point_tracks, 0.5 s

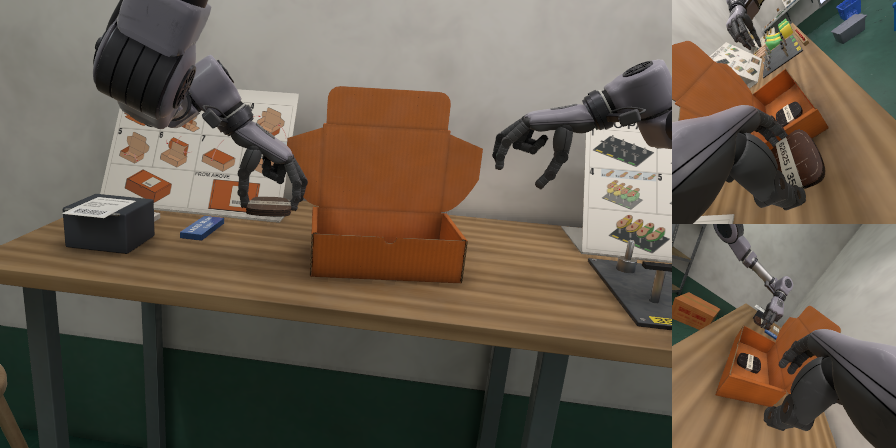R 311 -89 971, -38 85 37, -87 -46 16, 58, tips 15 10 124, 24 83 125, 5 83 125, -11 40 66, -27 38 59. L -117 -40 1012, -6 95 30, -99 -3 -12, 68, tips 15 -6 125, 24 -89 125, 5 -88 125, -12 -42 56, -28 -40 51. Base. Camera 371, 6 -95 -29
0: (557.3, 103.9, 0.927)
1: (541.8, 180.2, 0.964)
2: (499.1, 159.8, 0.977)
3: (0.015, 0.010, 0.124)
4: (0.024, 0.083, 0.125)
5: (0.005, 0.083, 0.125)
6: (-0.011, 0.040, 0.066)
7: (-0.027, 0.038, 0.059)
10: (270.4, 131.6, 0.976)
11: (243.0, 199.3, 1.006)
12: (293.4, 200.9, 1.017)
13: (0.015, -0.006, 0.125)
14: (0.024, -0.089, 0.125)
15: (0.005, -0.088, 0.125)
16: (-0.012, -0.042, 0.056)
17: (-0.028, -0.040, 0.051)
base: (0.000, 0.000, 0.000)

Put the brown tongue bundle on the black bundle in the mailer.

0: (557.5, 103.8, 0.927)
1: (541.9, 180.2, 0.964)
2: (499.3, 159.8, 0.977)
4: (0.024, 0.082, 0.125)
10: (339.4, 130.6, 0.981)
11: (314.6, 198.1, 1.014)
12: (356.1, 199.8, 1.018)
13: (0.016, -0.018, 0.124)
14: (0.024, -0.083, 0.125)
15: (0.005, -0.083, 0.124)
16: (-0.012, -0.043, 0.056)
17: (-0.027, -0.040, 0.051)
